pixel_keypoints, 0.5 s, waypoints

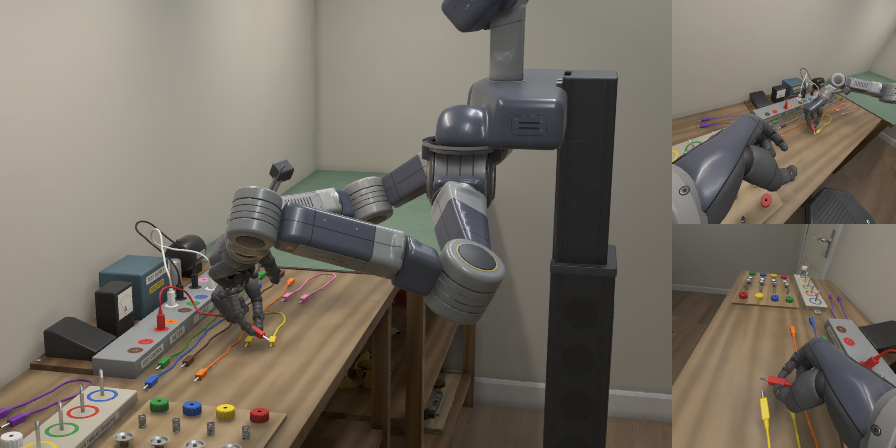R -154 195 1903, 38 92 -5, -59 20 -79, 1, tips 15 35 123, 16 57 124, 7 45 63, -10 43 56, -22 42 51. L -112 77 1545, 40 54 74, 83 13 -54, 13, tips 15 -27 125, 15 -67 125, 6 -43 74, -10 -40 66, -21 -39 59. Base. Camera 681, 0 -97 -24

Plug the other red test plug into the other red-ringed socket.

R390517446395611464390614466t501511497i501490497m500499500r500500500l500500500 L389510500433576501418572499t501500500i499501501m500500499r500500499l500500500 B500500500
